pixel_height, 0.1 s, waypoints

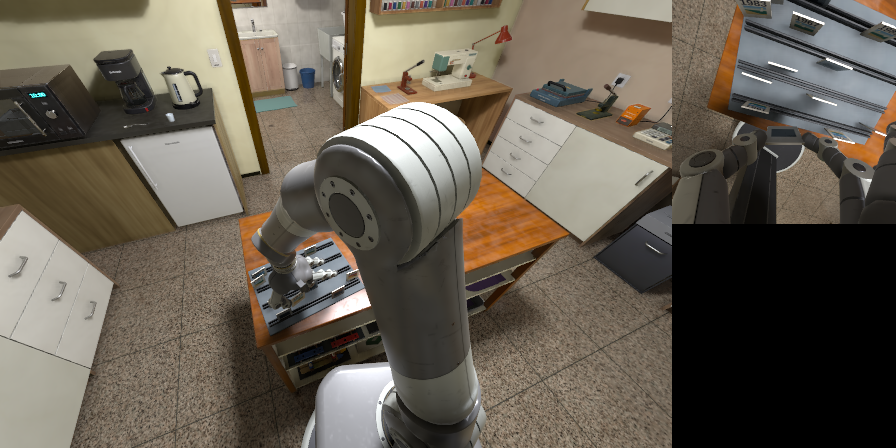R -118 700 362, 4 100 4, 73 -6 68, 45, tips 0 -35 175, 30 126 156, 0 34 178, -30 126 156. Camera 832, 0 73 68, 100 0 0

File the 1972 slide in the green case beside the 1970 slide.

R311278133499501500486t500507498i500500500m500490498r500500500
